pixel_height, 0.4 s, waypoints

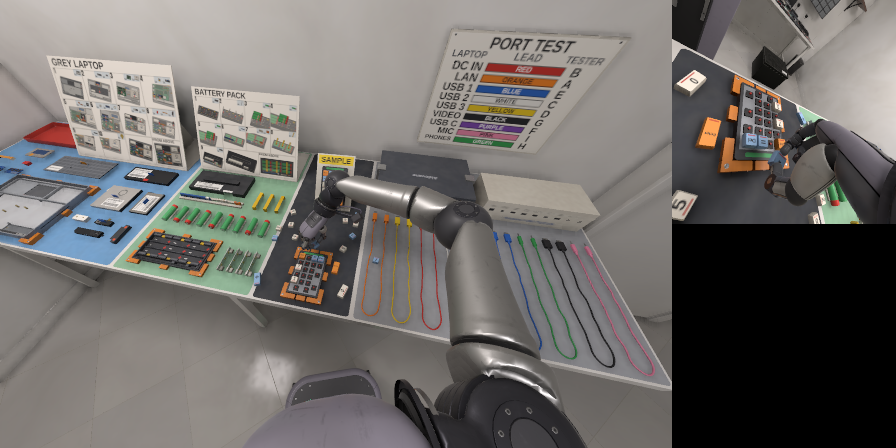R -64 560 356, 0 100 0, -79 0 -61, 7, tips 14 24 91, 15 50 92, 5 37 56, -8 36 49. Base. Head -8 52. Camera 607, 0 79 61, 100 0 0

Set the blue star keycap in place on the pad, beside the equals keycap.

R311259041499426500493t500504498i500496498m500500500r500500500 B500500500
